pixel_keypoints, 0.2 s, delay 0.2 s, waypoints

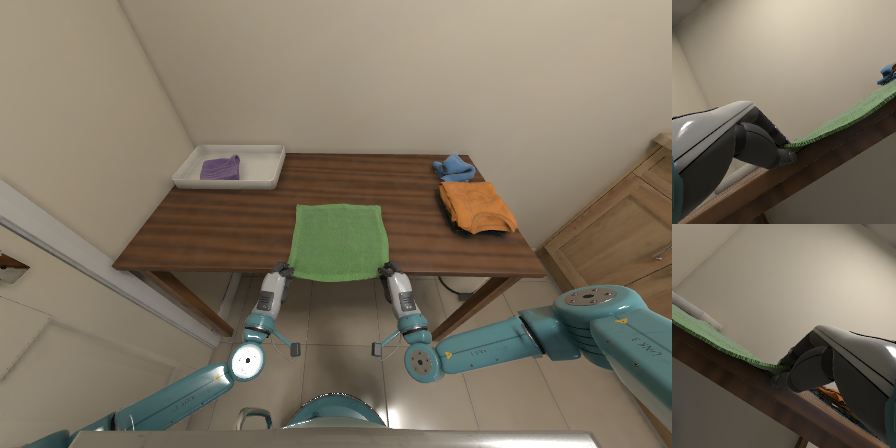R 125 131 606, -20 -23 95, 1 -97 -23, 0, tips 14 38 126, 19 52 126, 3 54 127. L -123 131 606, 21 -22 95, 0 97 23, 0, tips 13 -38 125, 17 -52 126, 4 -51 126. Base. Head 0 49. Camera 1352, 0 -66 -75

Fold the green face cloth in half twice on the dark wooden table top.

R570575460546561470546554477t503525490i500484493m501489494 L429576461453563470453552476t504474490i503517494m501508496 B500500500 E501500
